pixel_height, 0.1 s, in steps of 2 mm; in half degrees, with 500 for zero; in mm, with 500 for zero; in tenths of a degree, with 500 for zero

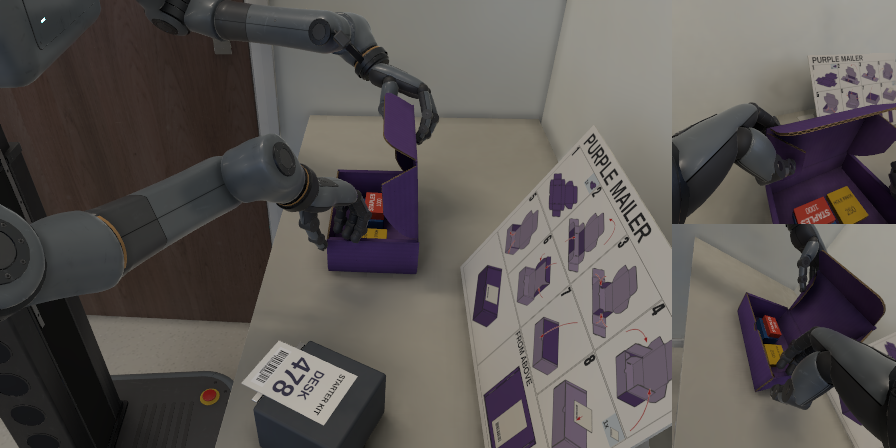R -18 535 703, 9 99 8, 73 -11 67, 25, tips 17 26 124, 25 67 124, 6 68 124, -14 68 121. L 114 456 880, 1 78 -62, -99 11 13, 20, tips 16 -29 123, 25 -66 124, 6 -66 124, -14 -65 121. Base. Camera 1394, -1 59 81, 100 2 0

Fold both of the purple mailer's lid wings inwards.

R333227437505506505518t500494500i501506500m500520504r499506500 L408135468500500500483t501494499i500505499m500501500r500500500 B500500500
